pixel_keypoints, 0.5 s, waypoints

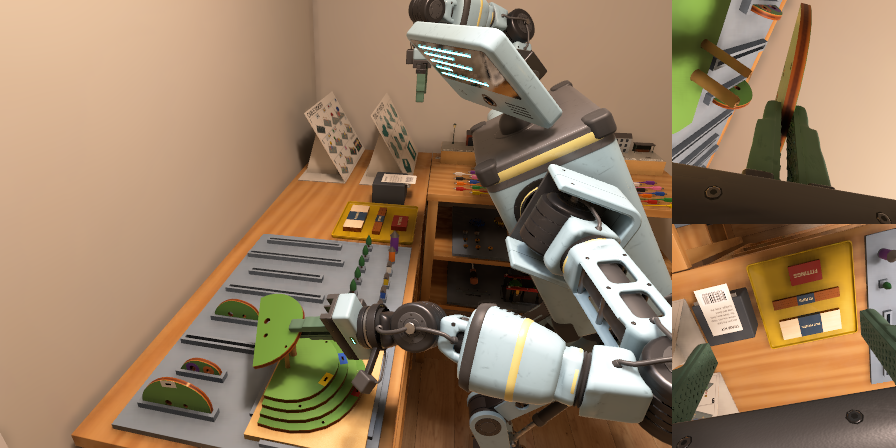R 235 -361 1216, 2 89 46, -23 45 -86, 110. L -61 174 734, -88 13 47, -40 -73 -56, 7. Base. Camera 635, -2 -89 -46

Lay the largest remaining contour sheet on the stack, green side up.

R587235500 L546708483480666497481680489 B500500500
